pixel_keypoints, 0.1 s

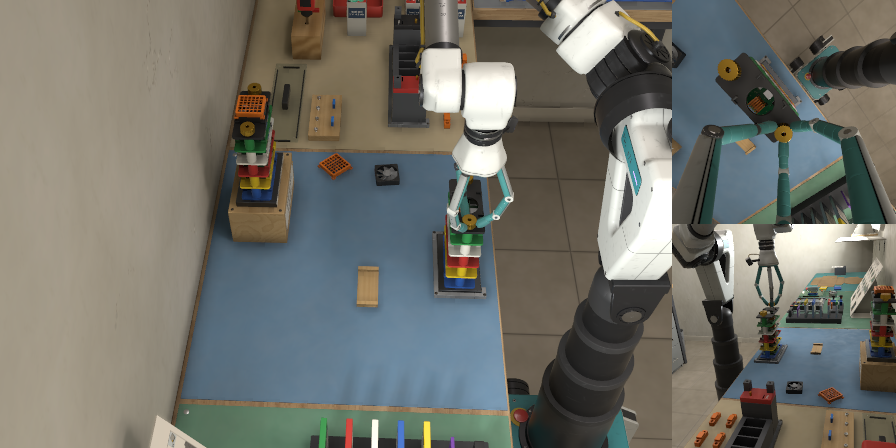R 232 -6 1431, 2 65 76, 31 71 -63, 21, tips 0 -18 199, 14 8 199, -15 8 199. Base. Camera 1283, -2 -65 -76

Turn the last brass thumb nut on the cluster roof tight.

R639421500626479501637508499t500498500i502501500m498502500 B500500500
